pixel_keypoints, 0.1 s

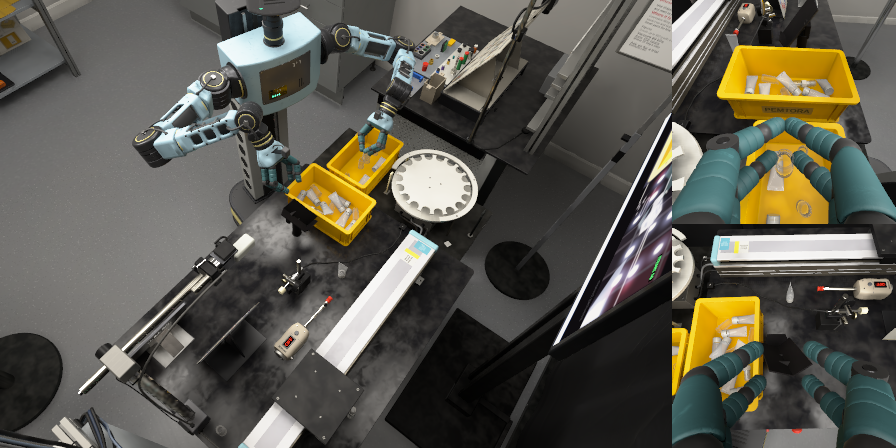R -140 -117 1297, 40 75 53, -61 65 -45, 36, tips 19 -26 131, 19 26 131, -19 26 131, -19 -26 131. L 101 -252 1516, -48 86 18, -82 -51 25, 0, tips 19 7 130, 19 -6 130, -19 -14 131, -19 15 131. Base. Camera 2110, 5 -53 -85

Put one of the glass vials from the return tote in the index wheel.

R431387500458429501444448498t500500500i500500500m500500500r500500500 L549341486534392485540395487t500499499i500503498m500506497r500494497
